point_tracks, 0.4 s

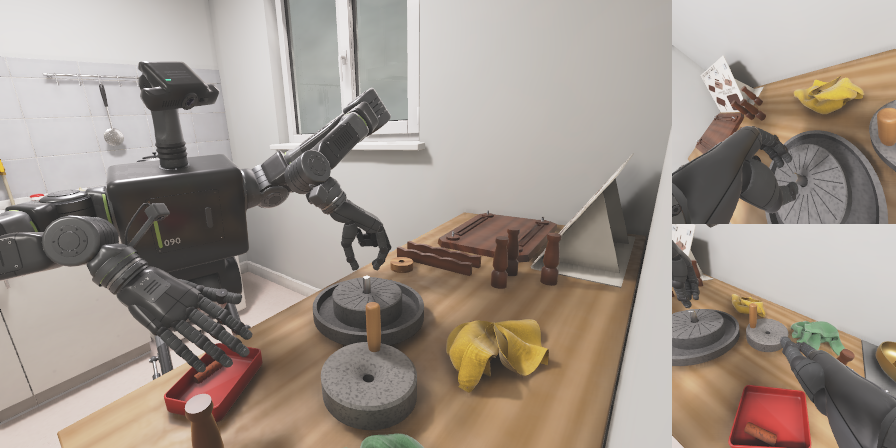R -206 172 548, 28 76 59, 84 10 -54, 29, tips 61 101 75, 26 139 101, 4 151 105, -17 136 106, -40 114 94. L 62 82 713, 7 96 29, -100 8 -3, 28, tips 15 -25 124, 23 -68 125, 7 -68 125, -10 -40 66, -22 -39 59. Base. Camera 416, -7 -96 -29
0: (163.2, 280.8, 0.478)
1: (197.1, 326.1, 0.561)
2: (216.4, 334.4, 0.535)
3: (0.061, 0.101, 0.075)
4: (0.026, 0.139, 0.101)
5: (0.004, 0.151, 0.105)
6: (-0.017, 0.136, 0.106)
7: (-0.040, 0.114, 0.094)
10: (362.1, 206.4, 0.679)
11: (353.2, 263.1, 0.712)
12: (375.9, 261.2, 0.714)
13: (0.015, -0.025, 0.124)
14: (0.023, -0.068, 0.125)
15: (0.007, -0.068, 0.125)
16: (-0.010, -0.040, 0.066)
17: (-0.022, -0.039, 0.059)
base: (0.000, 0.000, 0.000)

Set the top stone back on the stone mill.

0: (163.3, 280.8, 0.478)
1: (196.9, 326.0, 0.562)
2: (216.6, 334.5, 0.535)
3: (0.056, 0.103, 0.075)
4: (0.026, 0.143, 0.097)
5: (0.004, 0.156, 0.100)
6: (-0.018, 0.145, 0.097)
7: (-0.040, 0.123, 0.085)
10: (362.2, 206.4, 0.679)
11: (352.2, 263.1, 0.712)
12: (377.1, 261.1, 0.714)
13: (0.042, -0.038, 0.122)
14: (0.025, -0.092, 0.126)
15: (0.007, -0.082, 0.129)
16: (-0.010, -0.039, 0.071)
17: (-0.022, -0.039, 0.060)
